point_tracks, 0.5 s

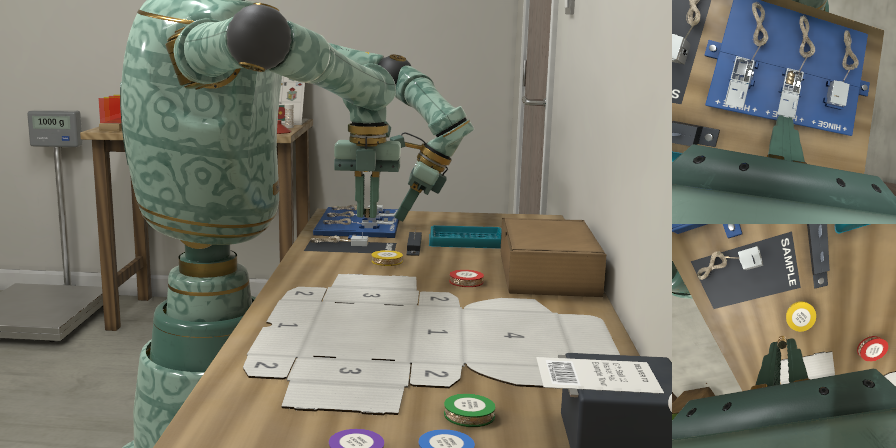R 55 -24 1506, 0 97 23, 99 3 -12, 11. L 137 -21 1791, -46 84 28, 13 -25 96, 0. Base. Camera 1252, 0 -97 -24
0: (366.9, 141.3, 1.478)
1: (357.3, 208.8, 1.508)
2: (374.8, 209.4, 1.504)
10: (428.7, 163.8, 1.757)
11: (400.7, 212.1, 1.800)
12: (400.2, 214.3, 1.781)
base: (0.000, 0.000, 0.000)

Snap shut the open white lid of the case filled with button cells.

0: (367.0, 141.3, 1.478)
1: (358.2, 208.9, 1.508)
2: (374.0, 209.4, 1.505)
10: (424.5, 153.8, 1.753)
11: (396.6, 202.4, 1.796)
12: (396.0, 204.6, 1.777)
